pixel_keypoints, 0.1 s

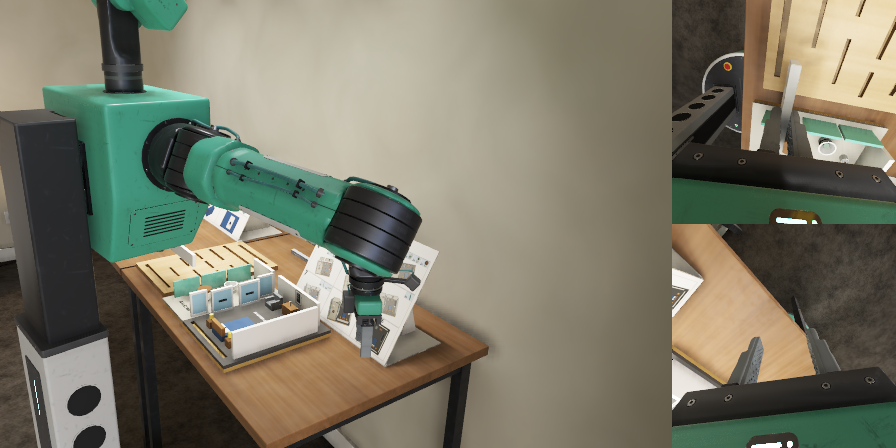R 56 242 1133, -3 94 33, 10 33 -94, 52. L -463 55 1611, -7 96 26, 81 -10 58, 9. Base. Camera 757, 3 -94 -33

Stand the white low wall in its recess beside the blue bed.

R529596500524662500529690500 L351473480353534477346534480 B500500500
